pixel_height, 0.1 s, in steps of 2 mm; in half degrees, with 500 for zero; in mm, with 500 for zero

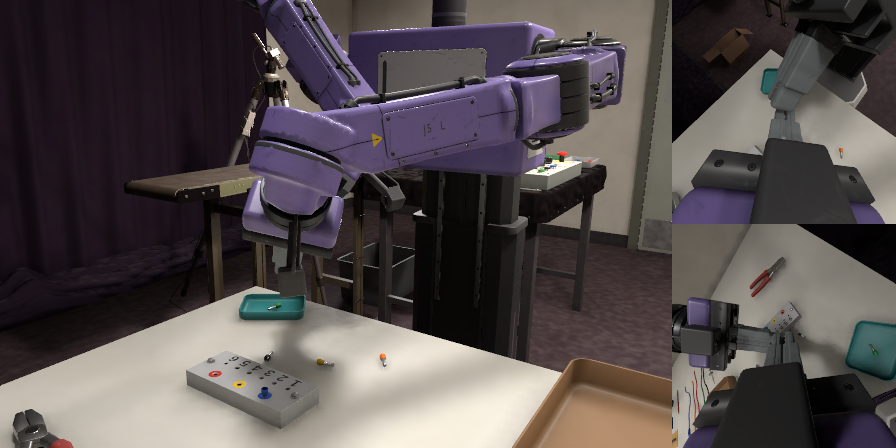R -58 179 666, -46 60 -65, -43 49 76, 5. L -57 201 639, -13 69 71, 97 22 -4, 2. Camera 1113, 0 24 97, 100 0 0

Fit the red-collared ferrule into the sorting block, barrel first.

R289237467500500500499 L287260456500500500516
